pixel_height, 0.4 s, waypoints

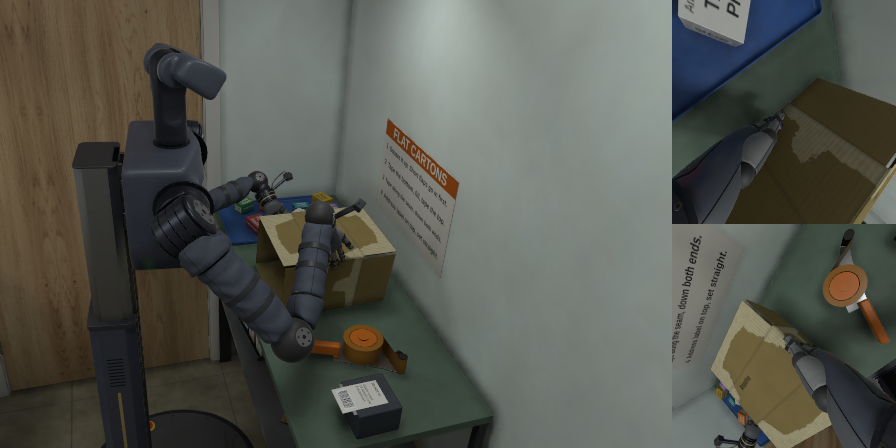R 44 868 1476, -16 23 96, 39 91 -16, 27, tips 55 104 74, 27 140 101, 3 153 103, -18 144 98, -39 121 88. L -50 1038 1738, 49 -1 -87, -29 -95 -15, 25, tips 55 -104 74, 26 -141 100, 4 -145 110, -18 -135 107, -39 -120 89. Base. Camera 1153, 4 50 87, 100 -8 0

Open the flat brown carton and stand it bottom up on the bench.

R325224289507500502500t500501500i500502497m501501499r500501499l499503497 L295230116491501497502t500500500i500497497m501496496r501494494l500497496 B500500500
